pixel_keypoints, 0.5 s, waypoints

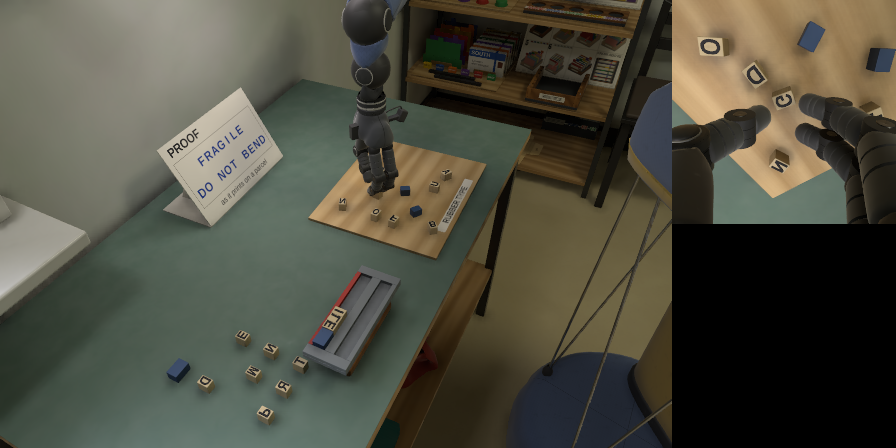R 83 -98 1220, 6 77 64, 42 56 -71, 24, tips 0 -24 177, 15 23 178, -15 22 178. Camera 797, -4 -75 -66

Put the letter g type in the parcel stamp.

R536376513531436514542453510t500500500i500501500m500500500
